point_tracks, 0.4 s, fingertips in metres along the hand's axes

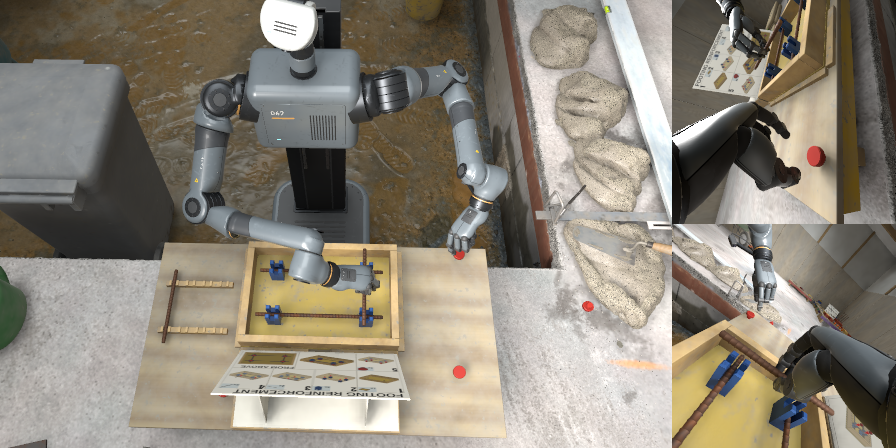R 78 166 1388, 27 44 86, 96 -10 -25, 6, tips 17 35 124, 24 57 125, 6 57 124, -14 43 57. L 372 66 1481, 21 73 65, 77 -53 35, 30, tips 17 -15 123, 26 -78 125, 6 -44 75, -13 -40 67. Base. Camera 1609, -1 -45 -89
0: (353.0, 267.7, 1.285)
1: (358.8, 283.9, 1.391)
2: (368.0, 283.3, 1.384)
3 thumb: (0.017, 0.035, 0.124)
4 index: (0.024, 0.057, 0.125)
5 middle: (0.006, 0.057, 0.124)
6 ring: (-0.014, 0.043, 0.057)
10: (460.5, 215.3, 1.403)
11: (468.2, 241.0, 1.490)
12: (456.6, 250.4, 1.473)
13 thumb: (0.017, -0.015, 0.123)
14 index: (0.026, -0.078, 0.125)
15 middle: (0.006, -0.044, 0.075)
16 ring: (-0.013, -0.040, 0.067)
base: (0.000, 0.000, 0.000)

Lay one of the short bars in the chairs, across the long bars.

0: (355.0, 269.4, 1.294)
1: (361.9, 285.4, 1.399)
2: (368.9, 284.9, 1.394)
3 thumb: (0.018, 0.050, 0.118)
4 index: (0.023, 0.048, 0.122)
5 middle: (0.006, 0.050, 0.120)
6 ring: (-0.013, 0.043, 0.057)
10: (460.3, 215.2, 1.403)
11: (468.0, 240.9, 1.490)
12: (456.4, 250.3, 1.473)
